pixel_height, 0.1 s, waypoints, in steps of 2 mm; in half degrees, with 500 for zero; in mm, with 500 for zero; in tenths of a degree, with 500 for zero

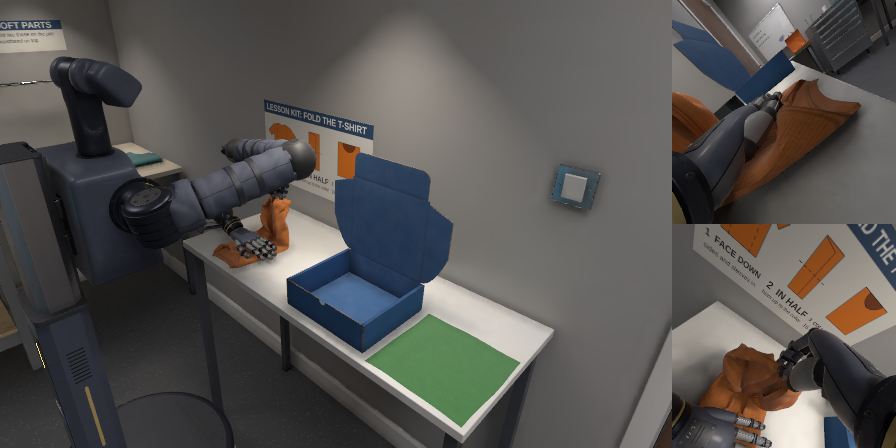R -192 563 1346, 10 99 9, 70 -14 70, 0, tips 15 47 121, 21 58 125, 4 56 124, -13 53 122, -28 54 110. L -259 776 1252, 32 89 -33, -63 47 62, 29, tips 51 -105 74, 27 -144 97, 5 -154 102, -17 -145 98, -40 -123 85. Base. Camera 1549, 1 44 90, 100 -1 0

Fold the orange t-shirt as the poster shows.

R272194494501499499500t505524487i499481492m501494497r500500500l500500500 L251263392500500500499t501500500i500500500m500501500r500500500l500500500 B501500500
